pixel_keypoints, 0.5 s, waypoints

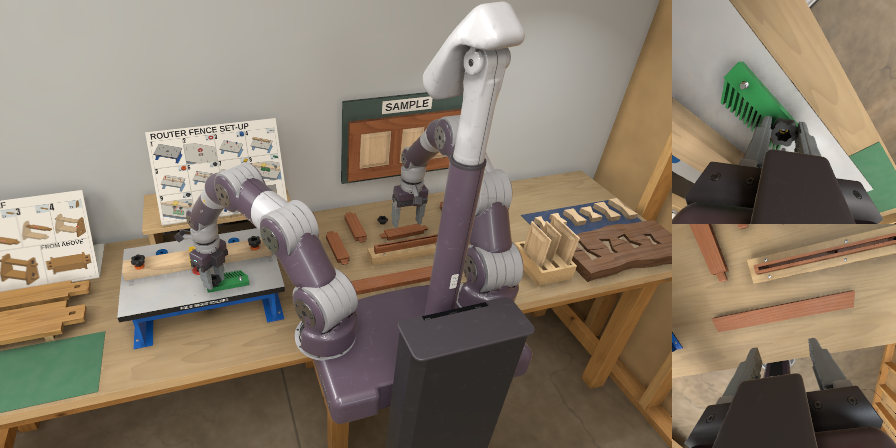R 221 -10 1543, -2 80 60, 96 -15 22, 68. L -349 159 1415, -1 80 60, -56 49 -67, 36. Base. Camera 1173, 1 -80 -60

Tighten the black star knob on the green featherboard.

R574445500 L372533499369592495386571503 B500500500
